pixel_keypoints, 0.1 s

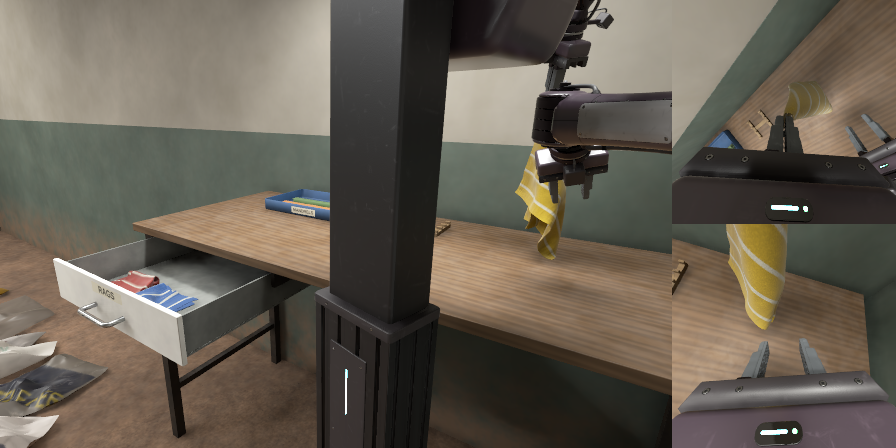R 474 -61 799, 41 58 70, 90 -14 -41, 43. L 487 -291 893, 8 81 58, 15 57 -81, 2. Base. Camera 1202, 0 -96 -28

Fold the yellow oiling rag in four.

R716393519705454520740447513 L728222502716309505712306498 B500500500
